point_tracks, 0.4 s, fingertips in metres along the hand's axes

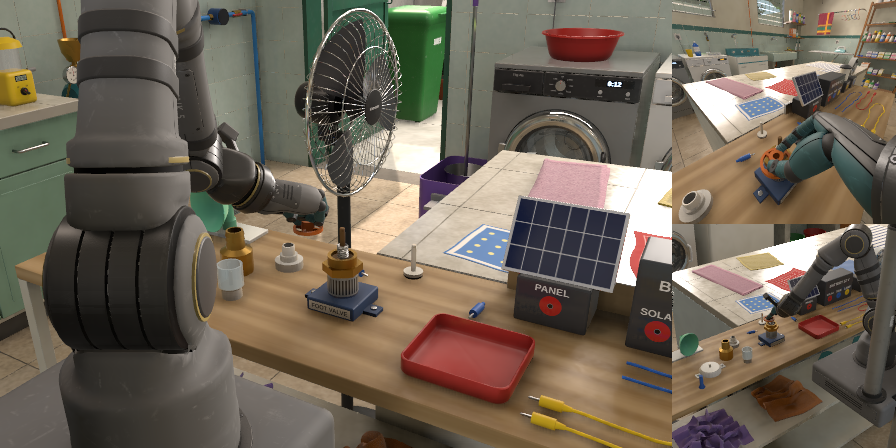R -40 -5 918, 10 42 90, 99 3 -13, 6, tips 13 26 104, 13 51 105, 6 38 53. Base. Camera 494, -2 -92 -39
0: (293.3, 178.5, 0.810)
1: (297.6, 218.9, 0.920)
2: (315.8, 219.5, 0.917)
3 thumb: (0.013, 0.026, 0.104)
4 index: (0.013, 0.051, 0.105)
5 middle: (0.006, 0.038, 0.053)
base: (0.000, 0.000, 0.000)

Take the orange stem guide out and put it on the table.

0: (253.5, 254.2, 0.841)
1: (259.3, 284.8, 0.951)
2: (272.9, 284.8, 0.950)
3 thumb: (0.014, 0.037, 0.101)
4 index: (0.014, 0.042, 0.102)
